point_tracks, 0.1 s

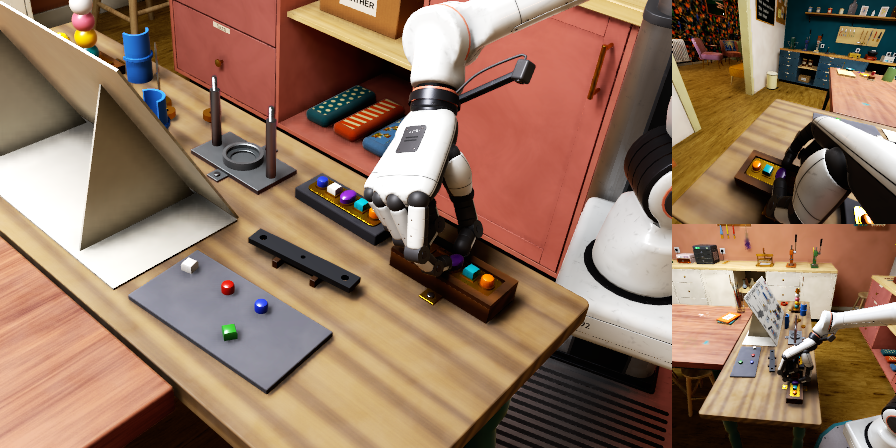R 145 52 977, 30 90 31, -64 44 -63, 9, tips 27 44 155, 27 84 156, 9 64 89, -14 61 79, -31 59 72. Camera 1448, 6 -79 -61
0: (424.7, 176.3, 0.939)
1: (456.4, 258.6, 0.986)
2: (443.8, 269.5, 0.968)
3: (0.027, 0.044, 0.155)
4: (0.027, 0.084, 0.156)
5: (0.009, 0.064, 0.089)
6: (-0.014, 0.061, 0.079)
7: (-0.031, 0.059, 0.072)

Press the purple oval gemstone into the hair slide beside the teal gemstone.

0: (426.0, 178.1, 0.940)
1: (455.9, 261.6, 0.985)
2: (447.3, 269.1, 0.972)
3: (0.026, 0.052, 0.152)
4: (0.027, 0.077, 0.154)
7: (-0.030, 0.059, 0.072)
